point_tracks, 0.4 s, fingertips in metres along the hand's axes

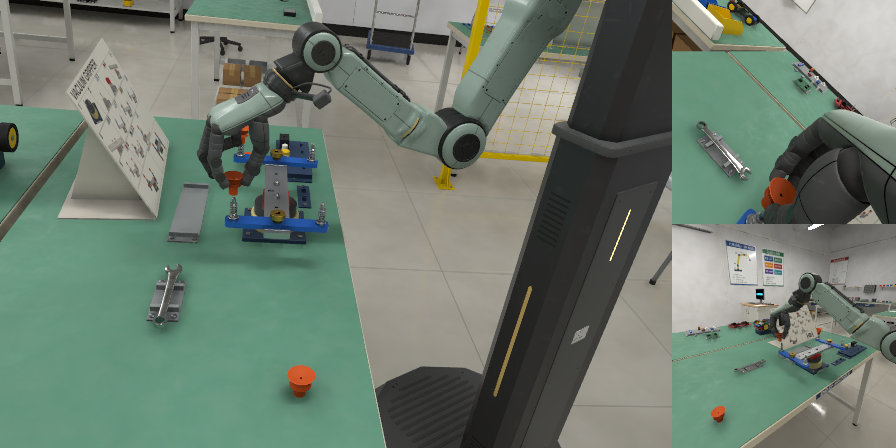R -179 -82 1032, -17 87 47, -93 1 -36, 20, tips 19 33 148, 31 72 150, 8 72 149, -14 52 68. Base. Camera 1432, 11 -87 -48
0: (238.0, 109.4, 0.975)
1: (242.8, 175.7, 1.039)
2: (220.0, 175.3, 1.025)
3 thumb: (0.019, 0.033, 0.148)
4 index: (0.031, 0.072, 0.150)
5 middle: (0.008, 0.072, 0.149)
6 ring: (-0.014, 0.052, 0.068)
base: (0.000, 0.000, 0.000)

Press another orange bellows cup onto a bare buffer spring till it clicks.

0: (238.7, 109.7, 0.984)
1: (239.8, 175.2, 1.045)
2: (225.5, 174.9, 1.037)
3 thumb: (0.020, 0.040, 0.147)
4 index: (0.031, 0.068, 0.149)
5 middle: (0.008, 0.070, 0.148)
6 ring: (-0.014, 0.051, 0.068)
